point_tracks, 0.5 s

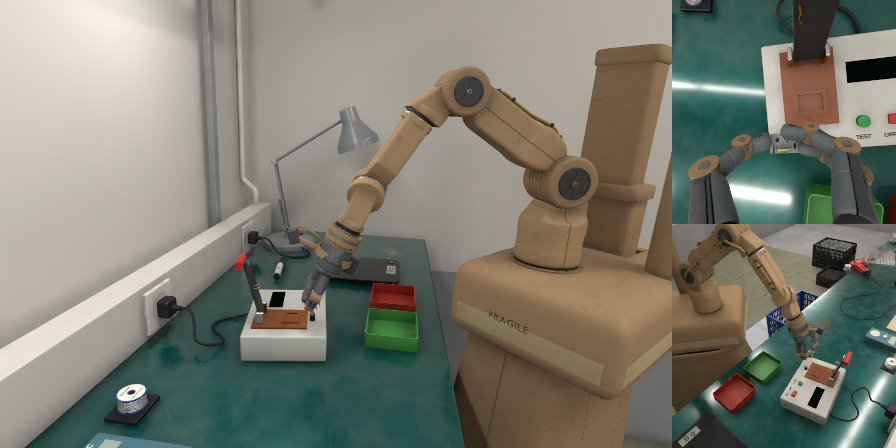R -49 144 723, -45 87 19, 1 -21 98, 15, tips 0 -18 108, 10 4 109, -10 19 110. Camera 422, 3 -97 -25
0: (337.5, 245.6, 0.701)
1: (306.3, 308.4, 0.706)
2: (307.8, 300.5, 0.740)
3: (0.000, -0.018, 0.108)
4: (0.010, 0.004, 0.109)
5: (-0.010, 0.019, 0.110)

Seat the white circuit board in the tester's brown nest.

0: (316.6, 250.2, 0.721)
1: (287.6, 307.2, 0.745)
2: (287.7, 301.3, 0.763)
3: (0.000, -0.015, 0.107)
5: (-0.010, 0.014, 0.108)
